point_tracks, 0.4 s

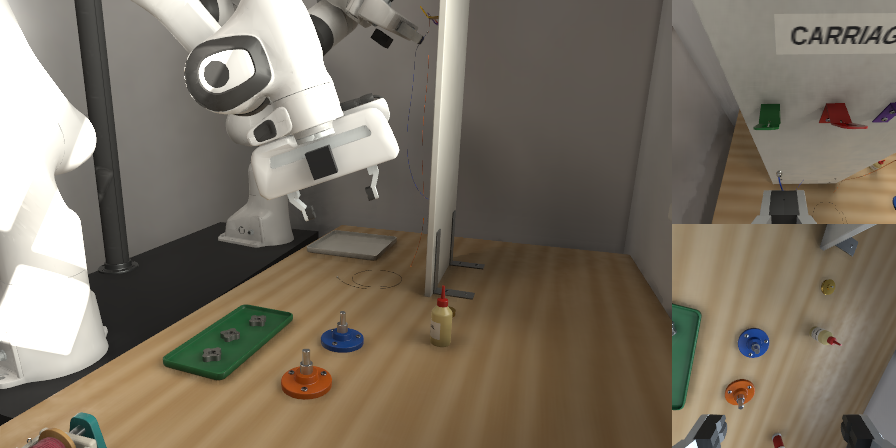R 5 -33 661, 32 92 22, 94 -30 -14, 80. L 167 -386 968, 76 63 -18, -40 22 -89, 0. Camera 1118, 0 -97 -24
0: (309.8, 117.7, 0.634)
1: (305.3, 210.7, 0.668)
2: (372.2, 189.0, 0.654)
10: (371.2, 5.0, 0.990)
11: (414.6, 36.0, 0.959)
12: (416.9, 37.3, 0.977)

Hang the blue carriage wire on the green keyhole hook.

0: (309.9, 117.7, 0.634)
1: (305.4, 210.7, 0.668)
2: (372.3, 189.1, 0.653)
10: (382.9, 5.5, 0.991)
11: (426.4, 36.8, 0.960)
12: (428.5, 38.1, 0.979)
